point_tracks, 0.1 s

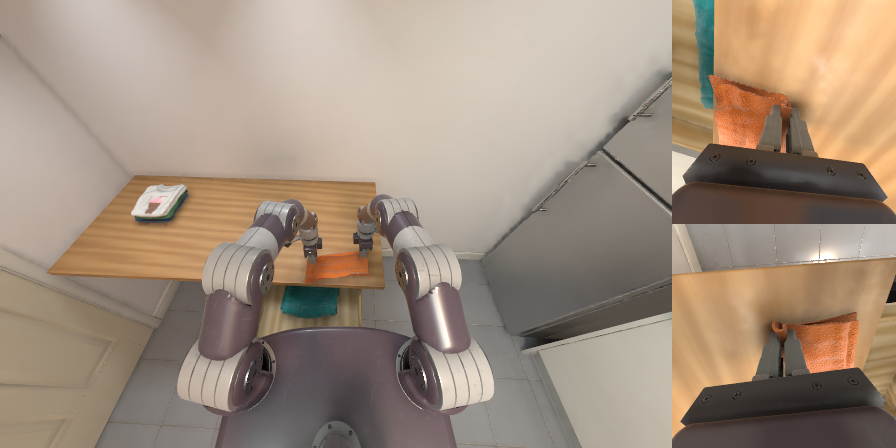R 116 123 967, 1 70 71, 7 71 -70, 10. L -99 147 949, 1 70 71, -8 -71 70, 13. Base. Head 0 52. Camera 1655, 0 -62 -79
0: (364.2, 233.0, 0.882)
1: (361.3, 248.8, 0.978)
2: (362.4, 254.4, 0.957)
10: (308.9, 239.2, 0.864)
11: (311.5, 254.5, 0.961)
12: (311.6, 260.9, 0.937)
base: (0.000, 0.000, 0.000)
head: (-0.001, 0.906)

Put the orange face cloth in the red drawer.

0: (364.5, 234.2, 0.882)
1: (361.7, 250.5, 0.975)
2: (362.5, 255.1, 0.958)
10: (308.7, 240.6, 0.863)
11: (311.4, 256.5, 0.957)
12: (311.4, 261.6, 0.939)
